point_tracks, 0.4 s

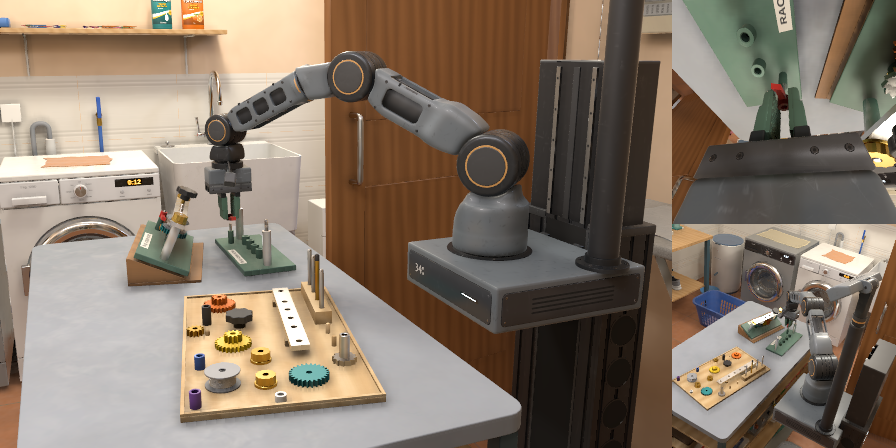R -242 -27 1565, 0 97 25, -93 9 -37, 14. Base. Camera 439, 0 -97 -24
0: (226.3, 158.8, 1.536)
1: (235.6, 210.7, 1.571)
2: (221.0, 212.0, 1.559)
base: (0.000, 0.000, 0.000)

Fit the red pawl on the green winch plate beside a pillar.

0: (228.7, 161.2, 1.520)
1: (232.9, 211.5, 1.569)
2: (224.3, 212.3, 1.562)
